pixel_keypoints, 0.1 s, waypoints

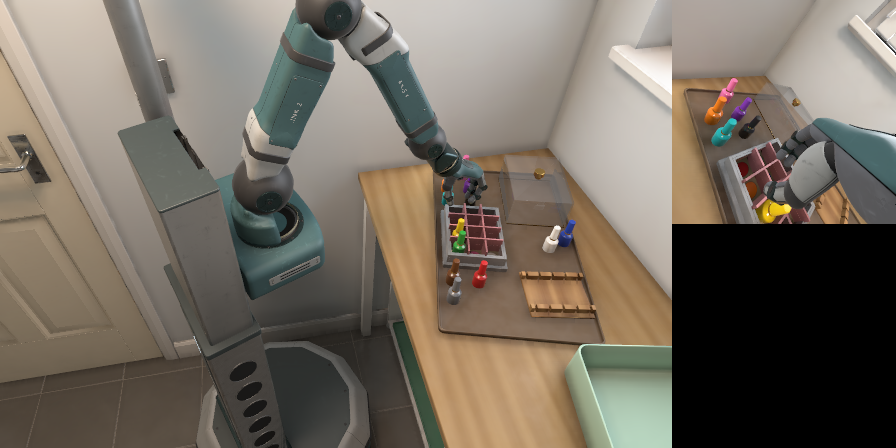R 296 -61 1159, 5 71 71, 94 -27 20, 34, tips 15 23 124, 21 71 125, 4 71 125. Base. Camera 908, -2 -70 -71

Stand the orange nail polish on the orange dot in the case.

R622361568606426562626414566t500500500i500500500m500500500 B500500500
